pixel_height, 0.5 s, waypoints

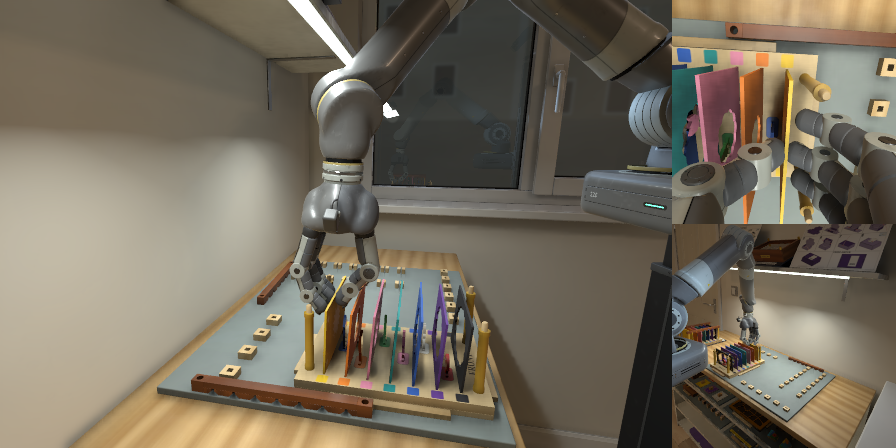R 2 228 544, -4 100 2, -98 -5 21, 0, tips 0 -10 175, 30 18 178, 0 11 175, -30 18 178. Base. Camera 361, 0 21 98, 100 -1 0

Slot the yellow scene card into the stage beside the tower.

R336292132500500500518t500485502i500499499m500507499r500499499 B500500500
